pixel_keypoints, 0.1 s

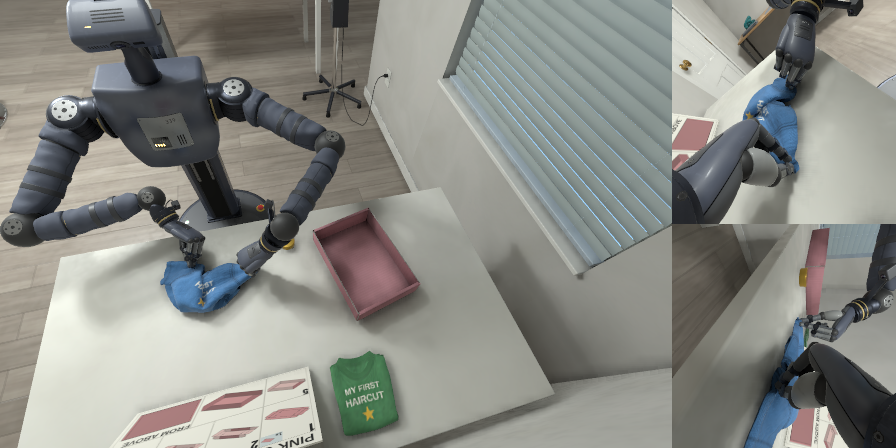R -439 120 934, -3 99 14, 100 3 2, 0, tips 9 45 123, 18 48 125, 7 45 63, -10 43 56, -22 42 51. L -248 129 931, -7 54 84, 93 -27 26, 0, tips 14 -39 125, 17 -52 126, 6 -45 63, -10 -43 56, -22 -42 51. Base. Camera 1677, 5 -53 -85

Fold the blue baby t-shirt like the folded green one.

R353497491t508516494i502483492m500500500r500500500l500500500 L412534500422559501413564499t504478492i504521491m500500500r500500500l501501501 B500500500
